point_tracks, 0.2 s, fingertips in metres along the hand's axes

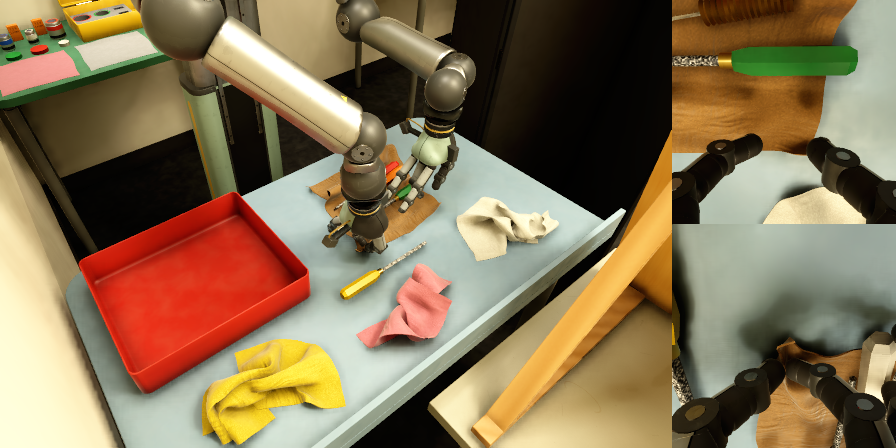R 61 39 942, 8 50 86, -70 -59 40, 0, tips 0 -8 145, 23 78 145, 0 8 148, -23 77 146. L 203 -79 1014, 0 72 69, 80 -41 43, 30, tips 0 25 144, 23 -102 130, 0 -22 146, -23 -99 133. Base. Camera 714, -2 -71 -70
0: (363.7, 211.8, 0.838)
1: (368.6, 245.3, 0.938)
2: (361.5, 239.4, 0.946)
3 thumb: (0.000, -0.008, 0.145)
4 index: (0.023, 0.078, 0.145)
5 middle: (0.000, 0.008, 0.148)
6 ring: (-0.023, 0.077, 0.146)
10: (435.5, 140.8, 0.931)
11: (435.4, 182.7, 1.025)
12: (419.3, 191.3, 1.003)
13 thumb: (0.000, 0.025, 0.144)
14 index: (0.023, -0.102, 0.130)
15 middle: (0.000, -0.022, 0.146)
16 ring: (-0.023, -0.099, 0.133)
base: (0.000, 0.000, 0.000)

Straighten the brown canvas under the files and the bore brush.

0: (363.6, 211.7, 0.838)
1: (368.6, 245.3, 0.938)
2: (361.3, 239.3, 0.946)
3 thumb: (0.000, 0.010, 0.137)
4 index: (0.023, 0.077, 0.145)
5 middle: (0.000, -0.022, 0.131)
10: (434.7, 141.6, 0.932)
11: (434.9, 183.5, 1.025)
12: (417.8, 191.7, 1.005)
13 thumb: (0.000, 0.026, 0.145)
14 index: (0.023, -0.103, 0.129)
15 middle: (0.000, -0.024, 0.146)
16 ring: (-0.023, -0.102, 0.129)
